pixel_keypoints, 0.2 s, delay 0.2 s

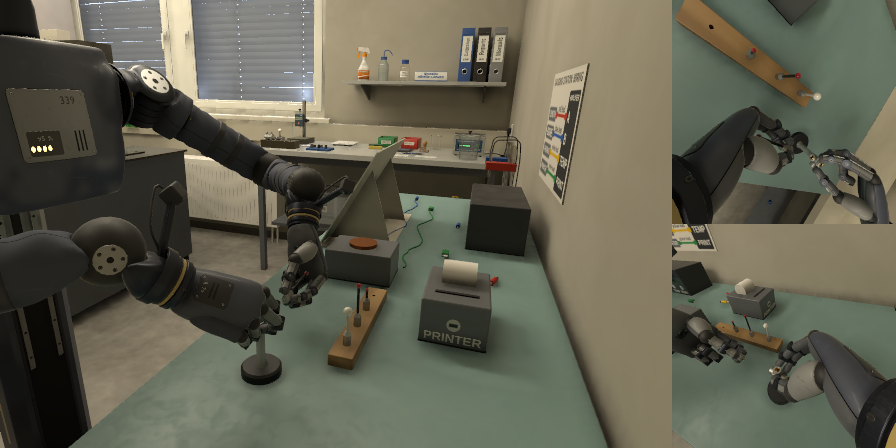R -111 136 583, 12 57 81, 97 8 -21, 12, tips 20 32 124, 23 60 125, 6 59 124, -9 41 57, -22 41 52. L -75 112 676, -40 52 -75, -47 -82 -32, 5, tips 15 -37 124, 24 -56 125, 6 -57 125, -10 -43 56, -22 -42 51. Camera 1244, 2 -96 -29

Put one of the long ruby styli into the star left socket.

R393595506414649502427653506t496510497i499495499m500497499r499502499l500501499 L467570494440609467444627463t500491497i499505498m500505498r500501500l501500500
